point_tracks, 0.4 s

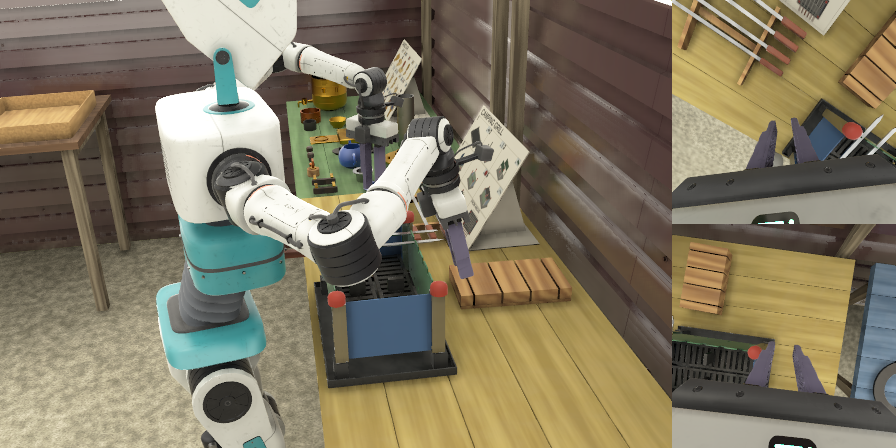R 227 72 1334, 29 83 47, 10 46 -88, 34. L 93 -97 1843, 5 91 42, 73 25 -64, 27. Base. Camera 920, -6 -90 -43
0: (446.9, 206.9, 1.278)
1: (457.8, 255.8, 1.358)
2: (465.2, 271.1, 1.311)
10: (371.1, 137.7, 1.793)
11: (380.0, 186.1, 1.828)
12: (365.5, 181.9, 1.859)
base: (0.000, 0.000, 0.000)

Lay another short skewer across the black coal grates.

0: (446.9, 206.9, 1.278)
1: (457.8, 255.9, 1.358)
2: (465.2, 271.2, 1.311)
10: (380.6, 131.6, 1.901)
11: (390.5, 176.1, 1.944)
12: (373.4, 174.4, 1.961)
